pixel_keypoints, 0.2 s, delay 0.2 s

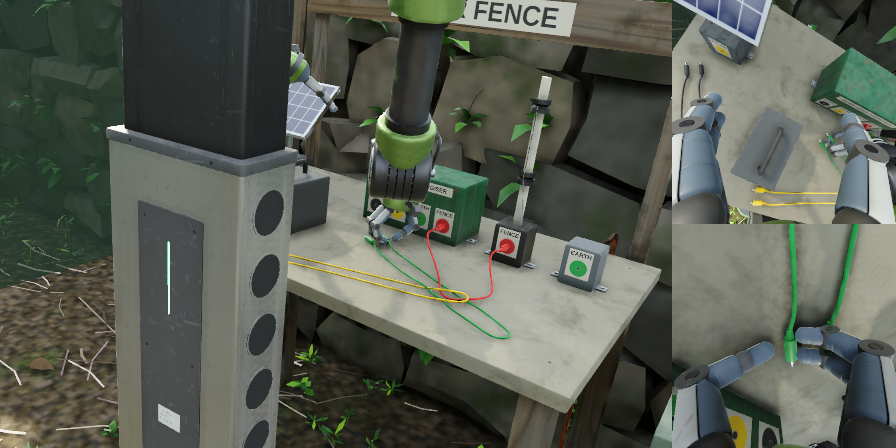R 123 42 1502, -27 90 35, -87 -7 -49, 21, tips 0 -18 127, 12 19 131, -12 20 130. L -80 -281 1516, 23 62 75, 95 3 -31, 126, tips 0 75 145, 12 -74 147, -12 -74 147. Base. Camera 552, 9 -93 -35

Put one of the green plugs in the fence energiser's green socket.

R564461501553531498544529502t500505503i500490500m500491501 L452265501 B500500500
